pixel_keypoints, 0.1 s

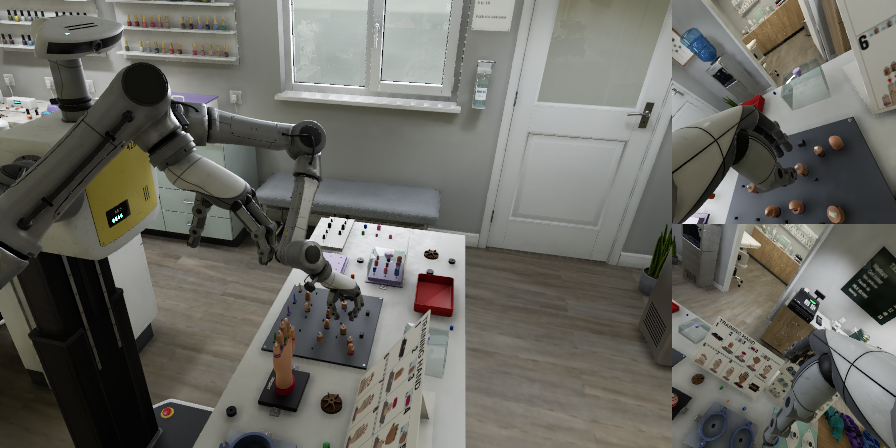R -159 29 715, -1 87 49, 97 13 -20, 104, tips 9 -10 133, 25 112 135, 7 113 135, -11 113 131. L 23 260 1335, -1 87 49, -99 6 -13, 24, tips 15 -30 134, 25 -70 135, 7 -70 135, -11 -43 71. Base. Camera 951, 1 -87 -49

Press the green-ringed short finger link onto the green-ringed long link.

R387419500359519500433535500 L508584500501635500513634499t500500500i500501500m500499500r500500500 B500500500
